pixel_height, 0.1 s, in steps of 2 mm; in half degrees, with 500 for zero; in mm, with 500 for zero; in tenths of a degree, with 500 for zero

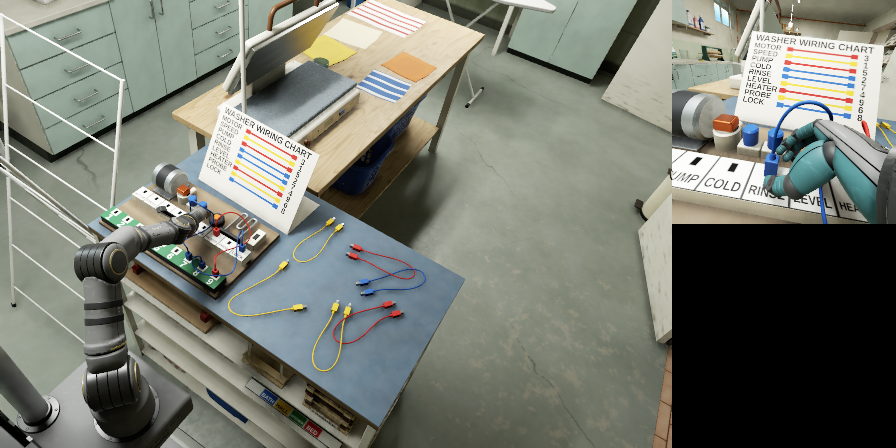R -328 1183 1071, -38 77 50, 72 -9 69, 30, tips 13 18 104, 18 60 105, 4 60 105. Base. Camera 2156, 9 73 68, 99 -12 0

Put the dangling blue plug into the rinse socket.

R194218490500500500499t500500500i500500500m500500500 B500500500
